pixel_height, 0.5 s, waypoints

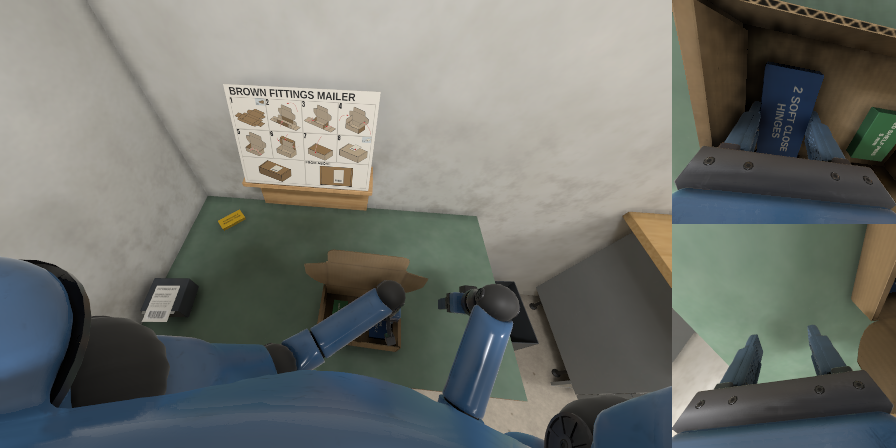R 343 742 228, 3 96 26, -99 0 13, 60. L 139 858 222, 0 100 0, -99 0 13, 56. Base. Head 8 55. Camera 876, 0 82 57, 100 0 0

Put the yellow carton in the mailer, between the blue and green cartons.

R453305134 L377318016500500500515 B500500500 E500500
